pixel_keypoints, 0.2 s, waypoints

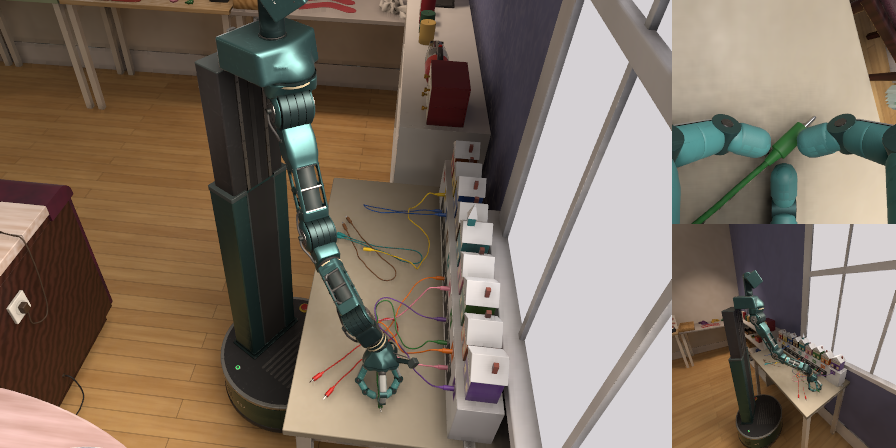R 116 465 1424, 1 99 14, -85 8 -53, 21, tips 0 -19 136, 16 9 137, -16 10 137. Base. Camera 1309, 2 -74 -67

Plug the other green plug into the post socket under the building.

R542697501547759499538764502t500505500i496497500m504497500 B500500500
